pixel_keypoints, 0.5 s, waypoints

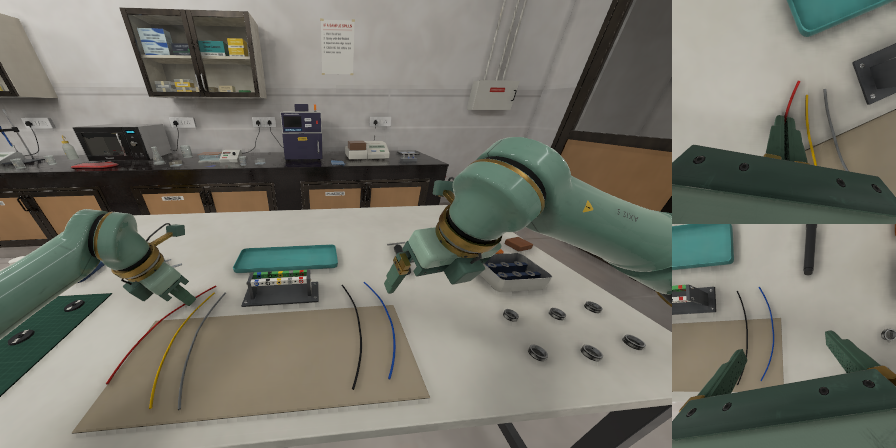R 149 94 385, -10 64 76, 97 -11 22, 110. L -331 165 498, 17 70 69, 86 25 -46, 2. Base. Camera 390, 0 -89 -46

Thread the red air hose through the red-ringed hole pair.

R621519500 L307551470351601480346597474 B500500500
